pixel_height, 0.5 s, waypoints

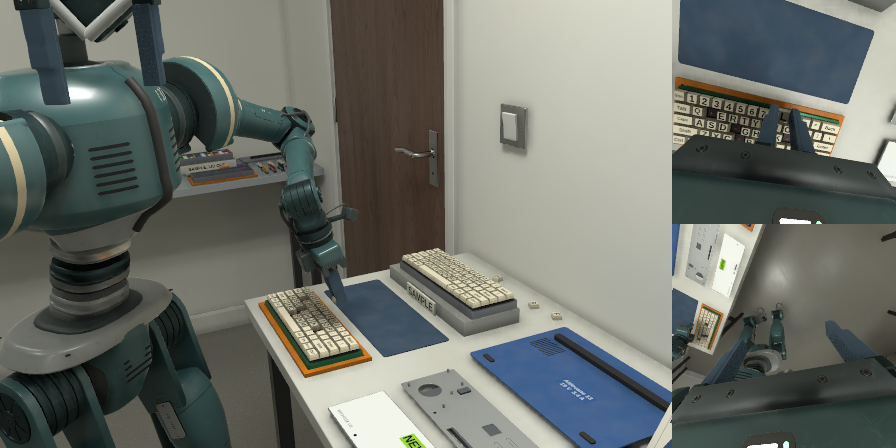R -205 48 574, 0 100 0, -41 0 -91, 110. L -28 519 1117, 25 96 10, 38 0 -93, 16. Base. Camera 599, -2 32 95, 100 6 0

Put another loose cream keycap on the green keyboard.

R108080551 L316318051500502500494 B500500500
